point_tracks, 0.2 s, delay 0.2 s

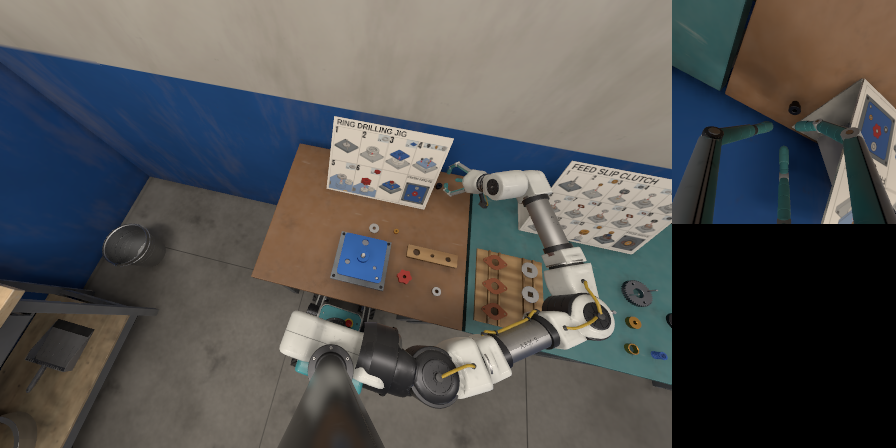R 456 -177 986, -7 -24 97, -99 -12 -10, 39, tips 0 -26 200, 22 13 199, -22 13 200. Base. Camera 954, -1 -36 -93
0: (468.1, 180.2, 0.870)
1: (457.3, 179.2, 0.989)
2: (443.2, 177.1, 0.983)
3: (0.000, -0.026, 0.200)
4: (0.022, 0.013, 0.199)
5: (-0.022, 0.013, 0.200)
base: (0.000, 0.000, 0.000)

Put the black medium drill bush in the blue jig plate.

0: (465.3, 174.7, 0.885)
1: (454.0, 180.6, 1.007)
2: (440.3, 178.0, 1.002)
3: (0.000, -0.026, 0.199)
5: (-0.023, 0.013, 0.200)
